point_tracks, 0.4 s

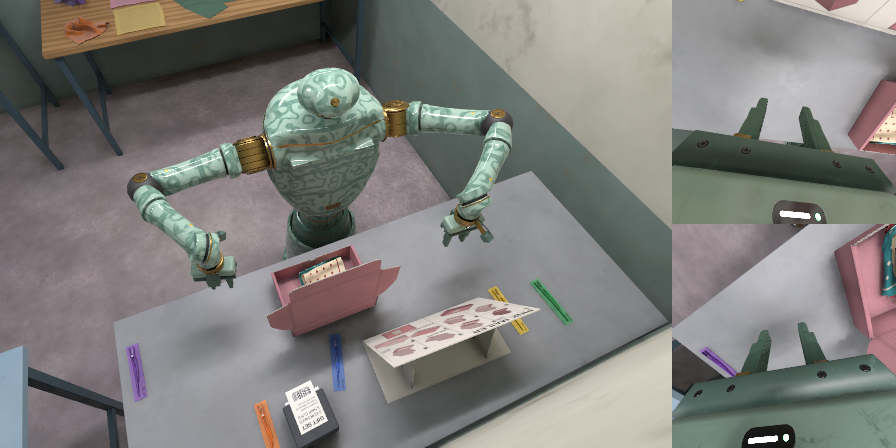R -330 174 1144, -2 55 83, 100 -7 7, 39. L 366 49 1225, -1 55 83, -94 27 -19, 45. Base. Camera 2039, 1 -55 -84
0: (211.2, 263.7, 1.044)
1: (210.8, 283.9, 1.142)
2: (231.4, 282.3, 1.146)
10: (463.9, 217.0, 1.125)
11: (443.5, 241.8, 1.219)
12: (462.2, 236.0, 1.231)
base: (0.000, 0.000, 0.000)

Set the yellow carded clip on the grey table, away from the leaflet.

0: (211.1, 264.0, 1.044)
1: (210.6, 284.2, 1.142)
2: (231.3, 282.6, 1.146)
10: (463.8, 217.3, 1.125)
11: (443.4, 242.0, 1.219)
12: (462.1, 236.2, 1.231)
base: (0.036, 0.059, -0.020)
